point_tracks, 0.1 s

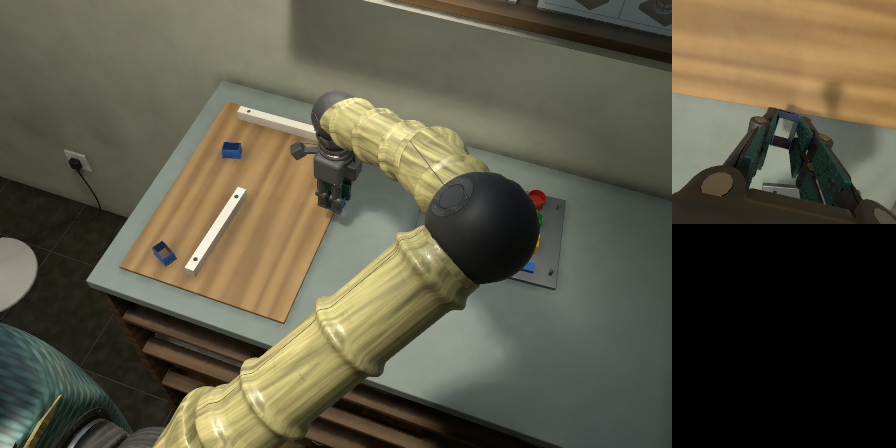R -3 -56 1253, -2 56 83, 46 -73 51, 27. Base. Camera 1091, 1 -57 -82
0: (334.6, 156.7, 1.154)
1: (328.1, 203.6, 1.241)
2: (338.7, 187.2, 1.265)
base: (0.000, 0.000, 0.000)

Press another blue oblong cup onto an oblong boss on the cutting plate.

0: (360.9, 149.6, 1.164)
1: (353.8, 196.4, 1.252)
2: (362.8, 180.4, 1.275)
